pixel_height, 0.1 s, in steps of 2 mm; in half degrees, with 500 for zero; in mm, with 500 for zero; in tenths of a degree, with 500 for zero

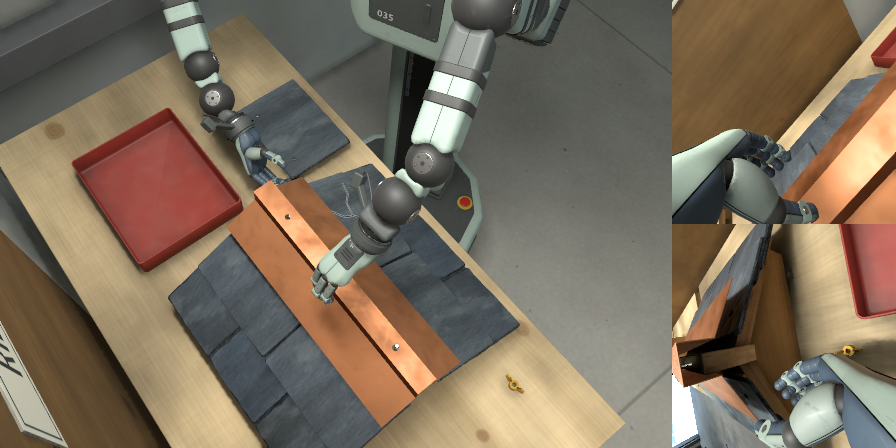R -123 1100 673, 83 -16 -54, -10 90 -42, 36, tips 13 15 105, 18 63 106, 3 64 105, -10 64 102. L -11 993 411, -2 100 2, 79 0 61, 49, tips 12 -9 105, 18 -70 106, 3 -70 105, -10 -71 103. Base. Camera 2037, -1 89 46, 100 1 0

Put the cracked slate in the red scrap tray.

R280174468500500500501t499500500i500500500m500501500r500500500 L337273517501500500506t500503500i500497500m500497500r500497500 B500500500
